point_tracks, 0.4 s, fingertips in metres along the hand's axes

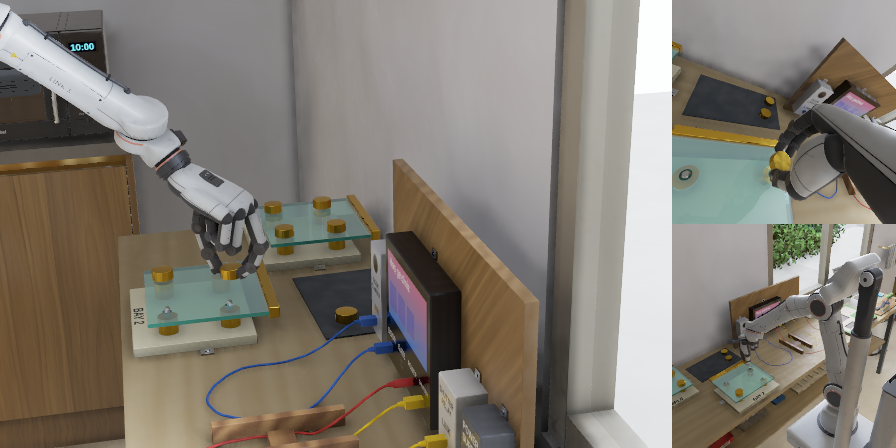R -185 71 1896, 5 94 34, 96 5 -27, 30, tips 21 39 176, 34 89 177, 8 91 177, -14 60 79, -31 59 72. Base. Camera 829, -3 -94 -34
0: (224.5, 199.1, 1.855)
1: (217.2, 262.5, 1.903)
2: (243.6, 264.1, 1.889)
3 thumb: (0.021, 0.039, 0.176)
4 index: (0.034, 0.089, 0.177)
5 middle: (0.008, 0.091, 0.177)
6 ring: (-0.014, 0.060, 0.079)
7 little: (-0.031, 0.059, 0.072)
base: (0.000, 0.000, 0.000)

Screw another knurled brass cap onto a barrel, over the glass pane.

0: (164.3, 210.3, 1.829)
1: (160.8, 274.3, 1.874)
2: (179.0, 276.2, 1.864)
3 thumb: (0.024, 0.070, 0.166)
4 index: (0.031, 0.076, 0.173)
5 middle: (0.008, 0.077, 0.171)
6 ring: (-0.015, 0.060, 0.079)
7 little: (-0.030, 0.059, 0.073)
